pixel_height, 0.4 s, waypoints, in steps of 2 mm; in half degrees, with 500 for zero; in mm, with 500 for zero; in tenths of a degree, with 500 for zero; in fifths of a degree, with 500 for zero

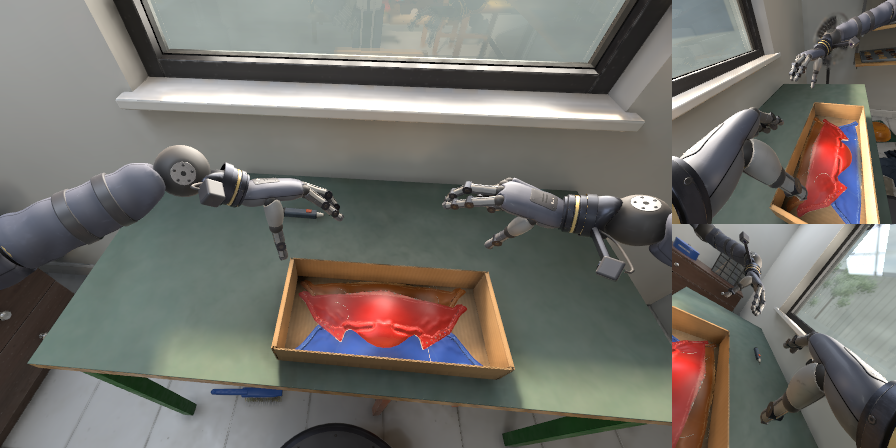R 250 430 362, -51 82 27, -72 -57 38, 96, tips 15 -12 123, 24 106 124, 6 106 125, -10 40 66, -21 39 59. L -45 422 331, 44 86 -28, -79 22 -57, 96, tips 15 12 123, 21 -106 124, 4 -106 125, -12 -107 122, -28 -102 103. Base. Head 0 50. Camera 1422, 0 77 64, 100 0 0

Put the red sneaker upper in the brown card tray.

R470222496t500500500i500501500m500500500r500500501l500500501 L247224496537497489500t500501500i500499500m500499500r500500499l500498499 B500500500
